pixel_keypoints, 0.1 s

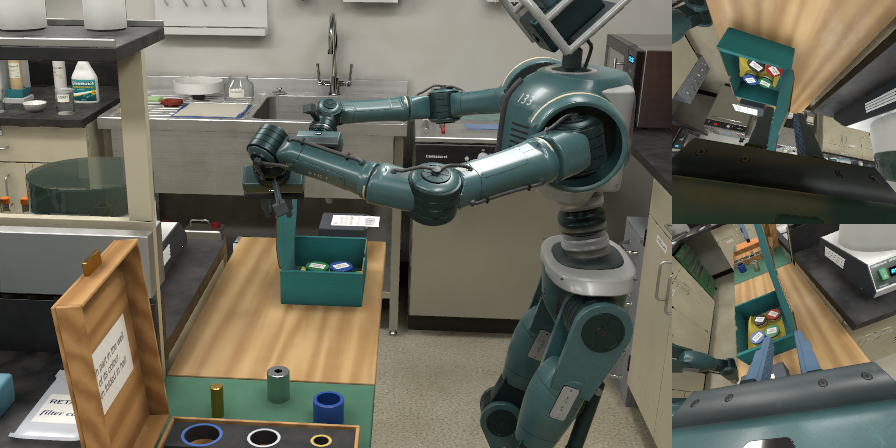R -62 -123 2057, -21 74 -64, -97 -6 24, 30. L -111 -27 1693, 3 52 85, -100 0 3, 30. Base. Camera 760, 1 -94 -33

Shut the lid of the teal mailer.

R470370504473420502453418499 L436425501428477502454478501 B500500500
